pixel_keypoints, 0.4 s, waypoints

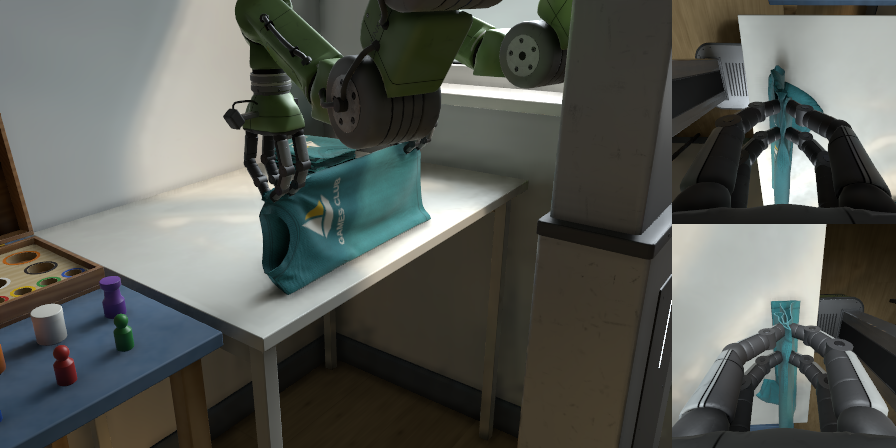R 144 -159 1215, 3 94 34, 77 20 -61, 0, tips 18 -4 147, 18 12 147, -18 9 148, -18 -8 148. L -90 -55 958, 3 94 35, -76 -20 61, 1, tips 19 7 146, 18 -10 146, -18 -9 147, -18 8 147. Base. Camera 455, -3 -93 -36

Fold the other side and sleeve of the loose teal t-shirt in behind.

R562297514560387512568389512t500535473i500452462m500452460r500547460 L428343518431454514439457518t500468477i500545464m500547462r500454462 B500500500
